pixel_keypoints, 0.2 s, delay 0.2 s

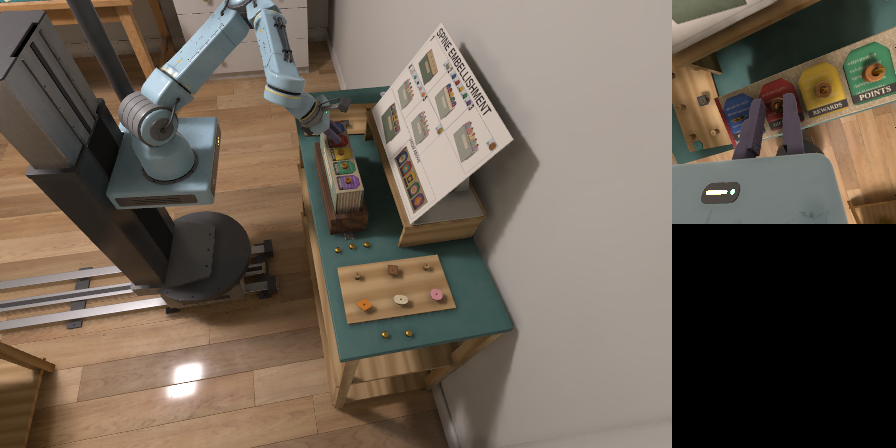R 2 -225 980, 62 43 66, 1 83 -56, 21. Base. Camera 1670, 4 -55 -83

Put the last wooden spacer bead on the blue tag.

R468302486500343483499359482 B500500500
